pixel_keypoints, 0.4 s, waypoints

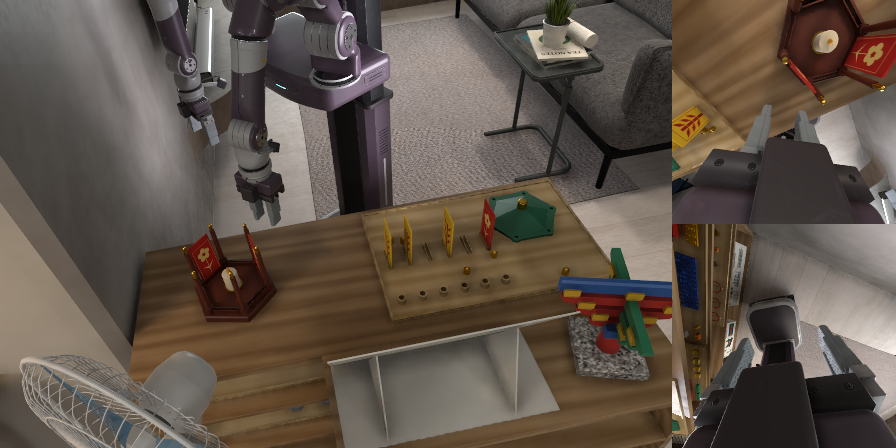R -381 -264 1508, 9 71 70, -63 -50 59, 94. L -158 -19 1187, 8 72 69, -86 -30 41, 36. Base. Camera 996, -10 -71 -70

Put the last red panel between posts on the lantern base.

R357309500 L490412508483473500506478507 B500500500
